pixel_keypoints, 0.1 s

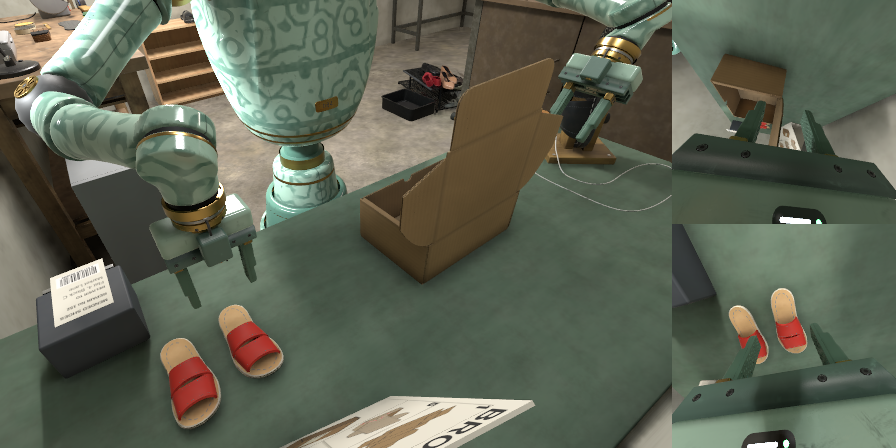R -156 84 537, 4 78 63, 83 -37 41, 70. L 413 -171 697, -46 86 23, 59 49 -64, 51. Base. Camera 502, -5 -78 -63

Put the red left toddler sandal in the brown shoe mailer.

R367498517358619515419576515 L769262500747367500709347500 B500500500
